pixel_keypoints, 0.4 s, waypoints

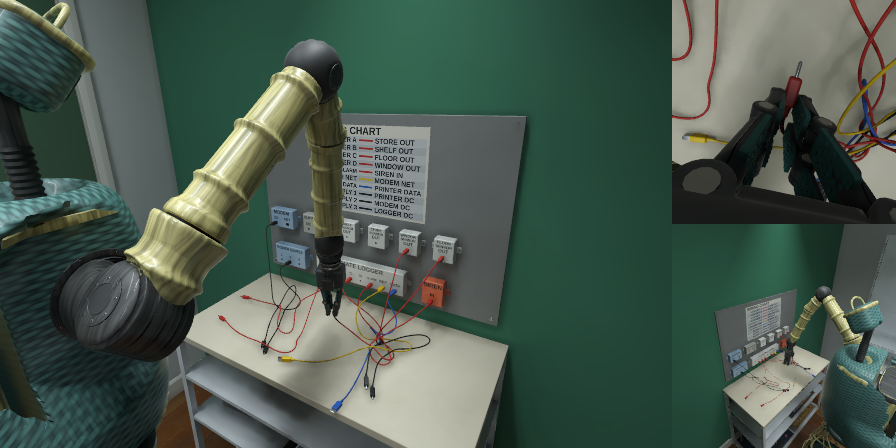R -9 256 1171, 5 90 44, 98 5 -21, 11. Camera 766, -2 -94 -34

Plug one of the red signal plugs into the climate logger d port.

R500556555501602553506604550
